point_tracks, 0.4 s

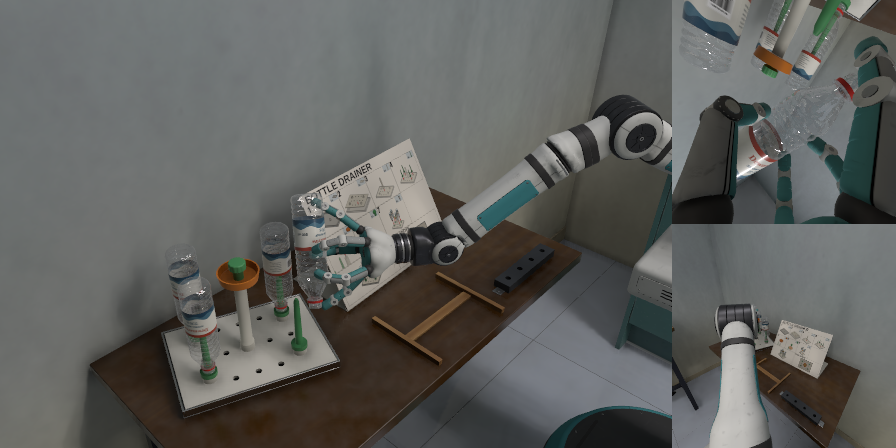R -34 66 1211, -99 11 -13, 14 12 -98, 61, tips 0 -38 147, 105 -34 135, 23 31 147, -21 31 147, -105 -34 135. Base. Camera 997, -2 -84 -54
0: (377.7, 250.0, 1.226)
1: (315.3, 253.5, 1.251)
2: (320.0, 260.8, 1.171)
3: (0.000, -0.038, 0.147)
4: (0.105, -0.034, 0.135)
5: (0.023, 0.031, 0.147)
6: (-0.021, 0.031, 0.147)
7: (-0.105, -0.034, 0.135)
base: (0.000, 0.000, 0.000)

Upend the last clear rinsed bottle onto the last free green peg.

0: (358.4, 242.4, 1.234)
1: (296.5, 240.5, 1.246)
2: (300.7, 259.0, 1.191)
3: (0.000, -0.035, 0.146)
6: (-0.020, 0.027, 0.146)
